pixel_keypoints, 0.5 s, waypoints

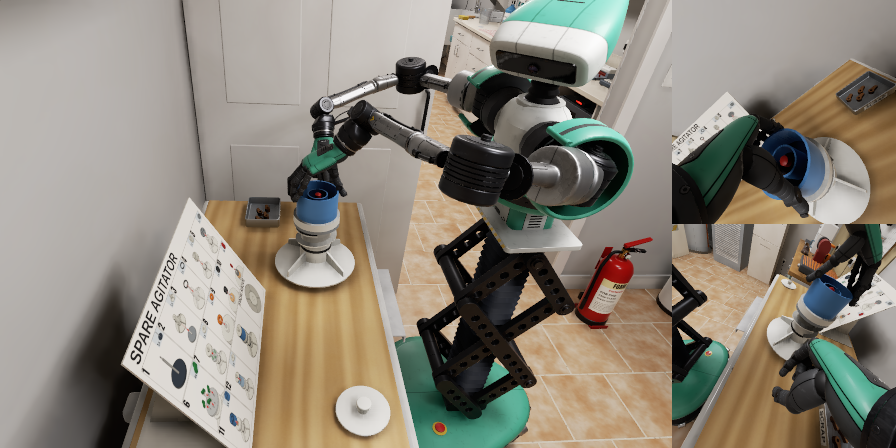R -6 -114 1271, 15 83 53, -9 55 -83, 8, tips 15 30 124, 15 63 125, 6 43 74, -10 40 66, -22 39 60. L -46 -75 1045, -6 83 56, 99 0 10, 96, tips 15 18 120, 21 -105 124, 4 -101 126, -13 -98 122, -27 -95 107. Base. Camera 751, 6 -83 -56

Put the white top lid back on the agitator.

R490383500497436503496445497t500500500i499500500m500500500r500500500l500500500 L483355475505428477456427476t500504498i500487494m500487495r501482494l500484490 B500501500
